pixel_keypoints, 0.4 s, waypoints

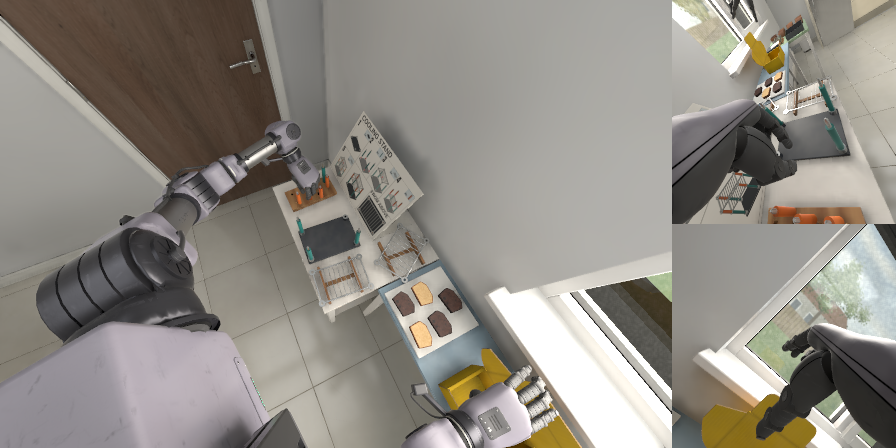R 339 330 500, 65 18 74, 66 -62 -43, 96, tips 15 -12 123, 26 105 124, 5 106 125, -16 106 122, -40 102 103. L -109 -110 888, 0 46 89, -72 -62 32, 7, tips 15 -31 124, 22 -63 126, 5 -43 74, -11 -40 66, -27 -38 59. Base. Head 55 65. Camera 1722, 0 -43 -90

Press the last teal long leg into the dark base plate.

R654773500 L471403534471434529480437533t500499500i500500500m500500500r500500500l500500500 B500500500 E499500
